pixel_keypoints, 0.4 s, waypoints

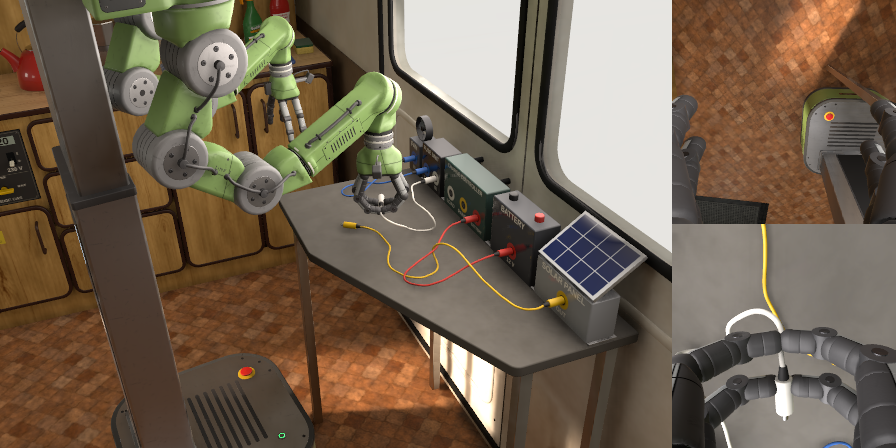R 95 -28 1476, 5 89 45, -99 1 10, 0, tips 18 -7 130, 18 4 131, -18 11 129, -18 -12 129. L -133 -260 1876, 6 86 51, 44 44 -78, 126, tips 18 74 147, 18 -74 147, -18 -74 147, -18 74 147. Base. Camera 802, -6 -86 -51

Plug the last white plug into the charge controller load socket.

R545396511549474509542471515t500518485i500473476m500475482r500525482 L446291500461369500440342500 B500500500
